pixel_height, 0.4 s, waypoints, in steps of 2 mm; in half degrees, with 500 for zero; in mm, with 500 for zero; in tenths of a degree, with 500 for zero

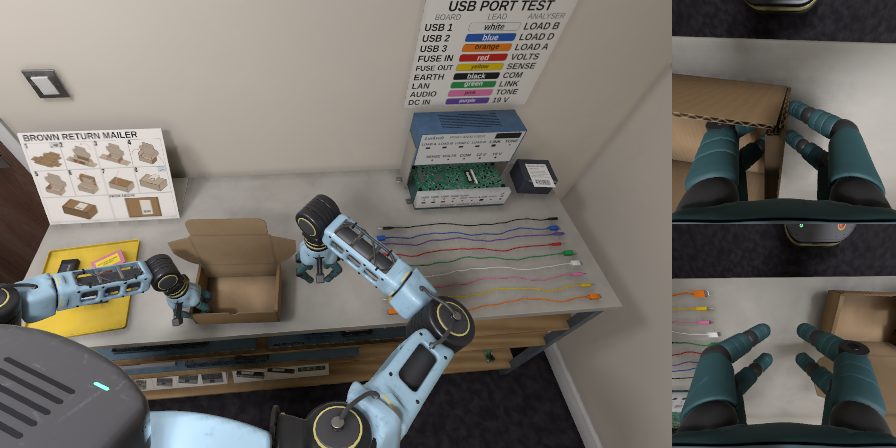R -21 782 435, 0 100 0, -100 0 -9, 26, tips 19 -21 131, 19 21 131, -19 21 131, -19 -21 131. L -365 980 418, 11 99 1, -99 11 -11, 5, tips 18 11 129, 19 -11 128, -19 -13 129, -19 8 129. Base. Camera 1849, 2 80 60, 100 -3 0

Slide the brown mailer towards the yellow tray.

R319271534500500500499t500499500i500500501m500500501r500500500 L198309435500500500495t500494498i500509496m500512495r500492497 B522522499
